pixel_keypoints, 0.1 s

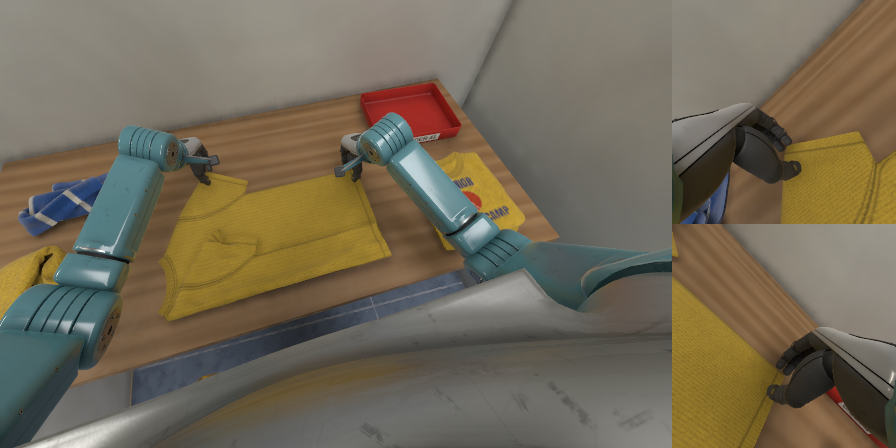R 39 -134 679, 0 48 88, -31 -84 45, 27, tips 15 26 124, 21 68 125, 4 68 125. L -323 -125 675, 0 47 88, 26 85 -46, 28, tips 15 -25 124, 21 -68 126, 4 -68 125. Base. Head -18 61. Camera 565, 0 -48 -88

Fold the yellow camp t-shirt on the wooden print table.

R517368509518434505510410510t500500500i500500500m500500500 L348373509372439505371414510t500500500i500500500m500500501 B500500500
